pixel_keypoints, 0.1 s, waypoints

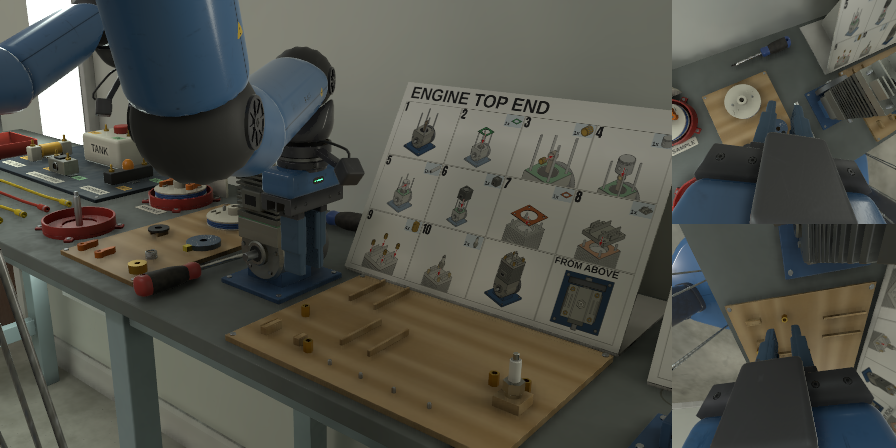R -40 45 940, 0 95 32, 65 -24 72, 22. L -198 -149 1167, 65 66 38, 23 31 -92, 24. Base. Camera 415, 0 -95 -31

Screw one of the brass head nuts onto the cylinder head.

R466448510458593509477577511 L316270500373360500371352500 B500500500
